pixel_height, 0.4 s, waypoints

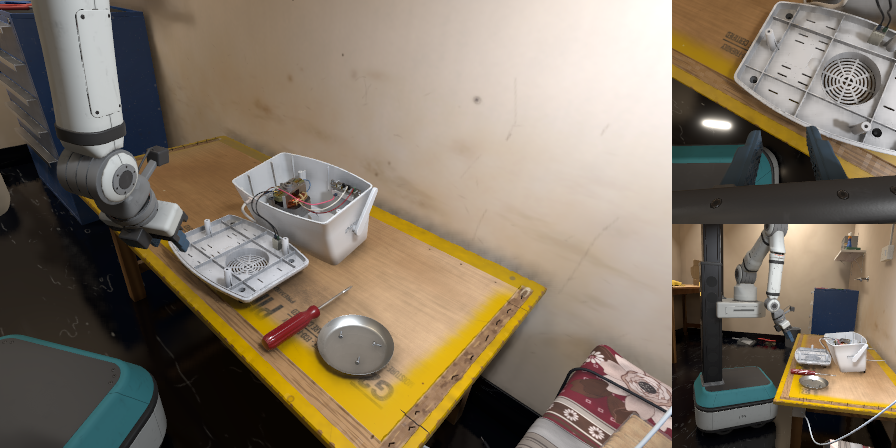R -277 407 582, 5 84 54, 98 5 -18, 43. Base. Camera 528, 2 52 85, 100 -4 0

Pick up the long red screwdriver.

R190275094532534492500 B500500500
